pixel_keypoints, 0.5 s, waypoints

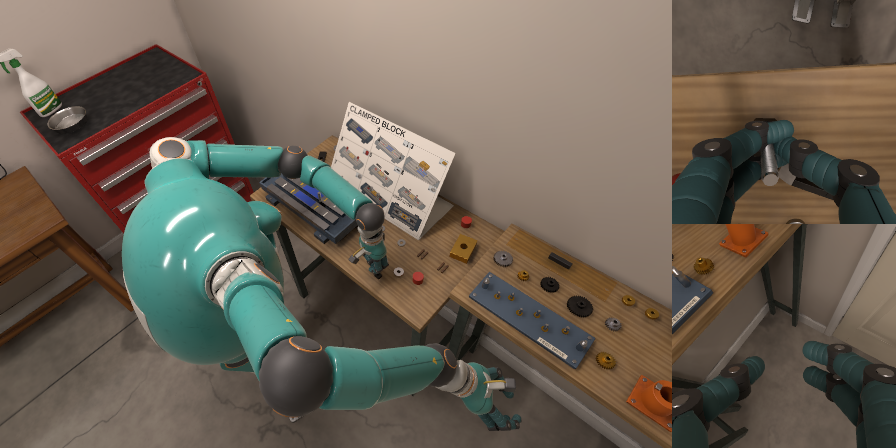R 346 364 808, 74 50 45, -17 78 -60, 30, tips 0 -24 145, 12 23 147, -12 23 147. L 113 127 1210, 11 62 78, -63 -57 54, 0, tips 0 0 141, 12 -1 143, -12 -1 143. Base. Camera 1066, -11 -62 -78

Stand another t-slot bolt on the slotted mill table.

R635740500669747502671790498i500500500m500500500 L519494489t500478485i500518489m500518489 B500500500
